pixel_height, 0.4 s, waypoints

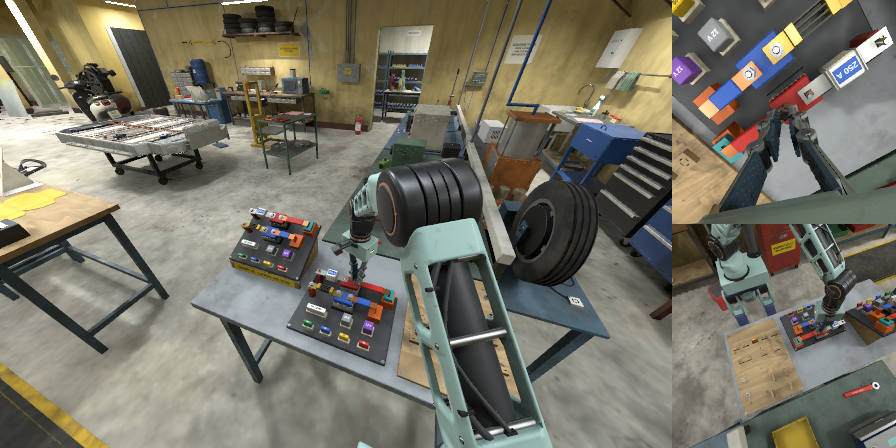R 72 605 516, 0 100 0, -72 0 70, 12. Base. Camera 692, 0 59 81, 100 0 0

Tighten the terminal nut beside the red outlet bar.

R356276086500524500488 B500500500
